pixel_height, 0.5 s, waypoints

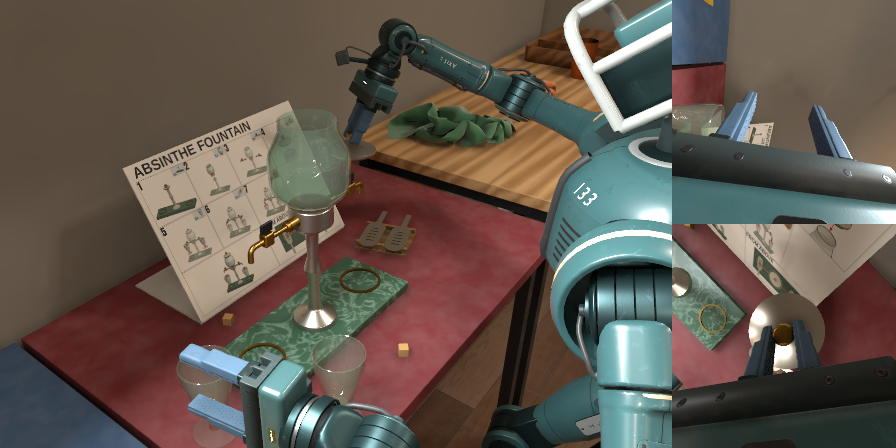R 27 481 1169, -42 90 -15, -35 -1 94, 22. L -151 470 475, -88 -1 47, 1 -100 0, 62. Base. Camera 709, -1 51 86, 100 1 0

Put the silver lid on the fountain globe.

R341095363499470500479 L198381239500500500500 B500500500
